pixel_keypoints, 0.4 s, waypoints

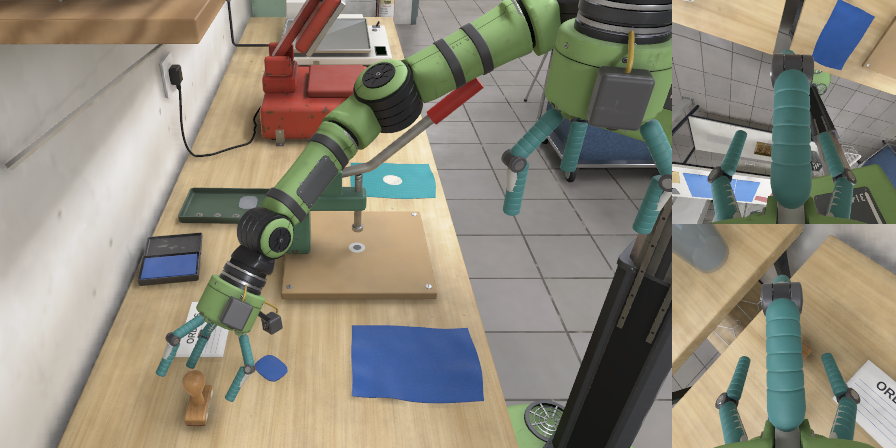R -199 218 781, -43 90 -8, -89 -41 18, 102. L 202 -18 481, 0 82 58, -71 -41 58, 102. Camera 694, 0 -82 -58

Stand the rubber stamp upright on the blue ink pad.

R395622504395770504319707505 L772262500
